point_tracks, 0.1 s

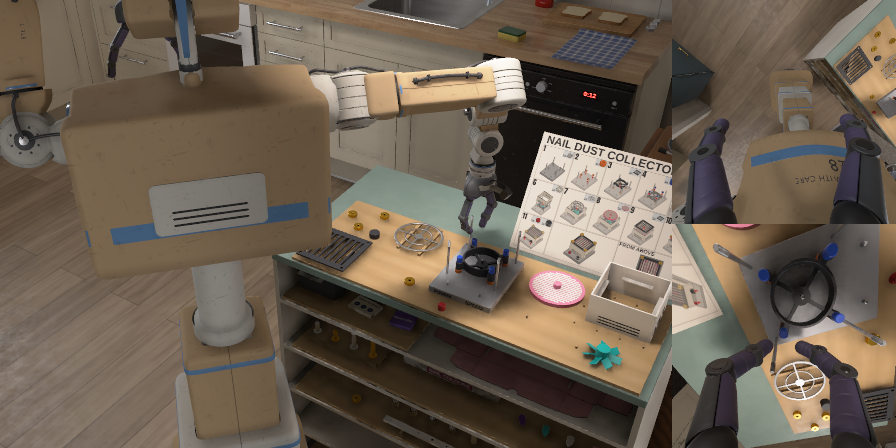R 336 3 1817, 2 83 56, -80 35 -49, 25, tips 0 -21 146, 0 21 147. L -376 -315 1521, 2 83 56, 97 -14 18, 126, tips 0 75 146, 0 -74 147. Base. Camera 1148, -2 -83 -56
0: (479.6, 181.3, 1.749)
1: (481.8, 220.9, 1.828)
2: (468.4, 227.5, 1.806)
3: (0.000, -0.021, 0.146)
4: (0.000, 0.021, 0.147)
10: (138.3, 7.1, 1.454)
11: (184.7, 62.4, 1.534)
12: (110.7, 69.9, 1.508)
13: (0.000, 0.075, 0.146)
14: (0.000, -0.074, 0.147)
base: (0.000, 0.000, 0.000)

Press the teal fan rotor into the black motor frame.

0: (480.7, 171.4, 1.735)
1: (482.8, 211.9, 1.813)
2: (469.3, 218.4, 1.791)
4: (0.000, 0.020, 0.147)
10: (138.2, 7.1, 1.454)
11: (184.6, 62.4, 1.534)
12: (110.6, 70.0, 1.508)
